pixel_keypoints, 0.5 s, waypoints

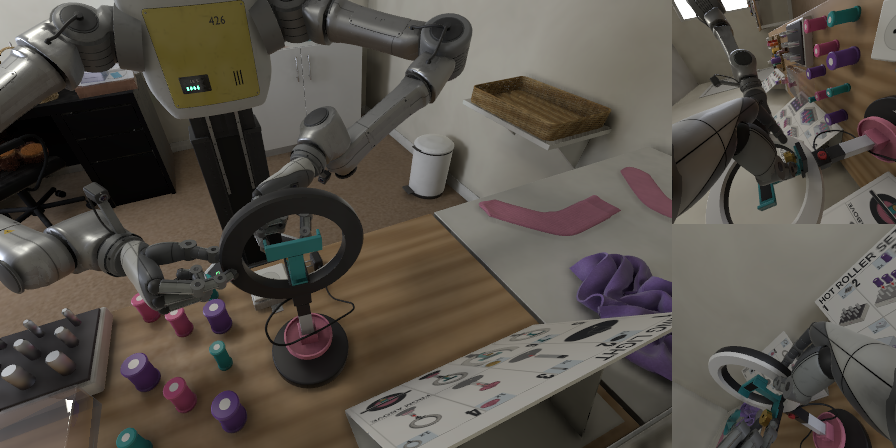R -150 57 457, 97 -12 22, 24 64 -73, 4, tips 17 39 132, 17 70 134, 7 48 68, -11 47 60. L -81 37 540, 23 89 -39, 97 -17 17, 20, tips 14 -25 134, 17 -76 136, 7 -47 80, -11 -44 71. Base. Camera 1405, -3 -75 -66

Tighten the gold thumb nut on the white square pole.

R295581498390552496390567503t499539478i511443460m500500500r500499501 L435446474457540473438546476t500498500i500500500m500500501r500500499 B500500500
